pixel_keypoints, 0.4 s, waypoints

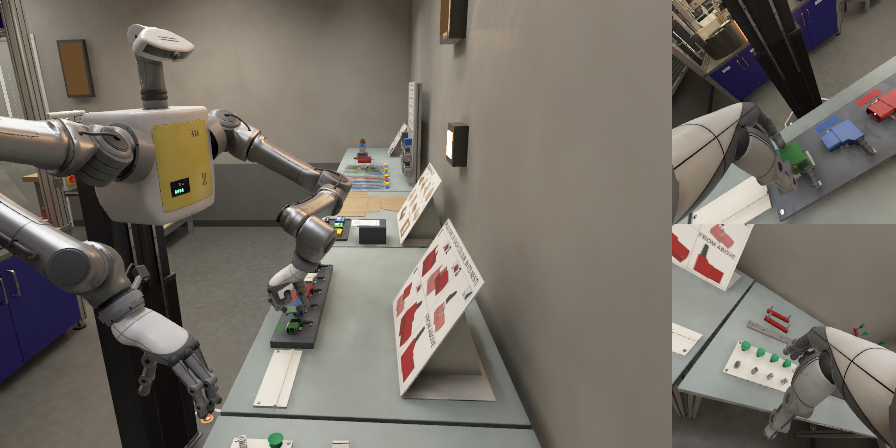R -247 264 701, 2 95 30, 95 7 -31, 104, tips 9 -10 133, 25 112 135, 6 113 135, -11 113 131. L -114 224 1153, 16 92 36, 98 -11 -16, 12, tips 16 -31 122, 18 -70 124, 7 -48 70, -11 -46 62. Base. Camera 1475, -3 -95 -30

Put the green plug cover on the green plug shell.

R333648500311738500377760500t500500500i500500500m500500500r500500500 L447577504460637505452637504t502495498i501505498m500500500r500500500 B500500500
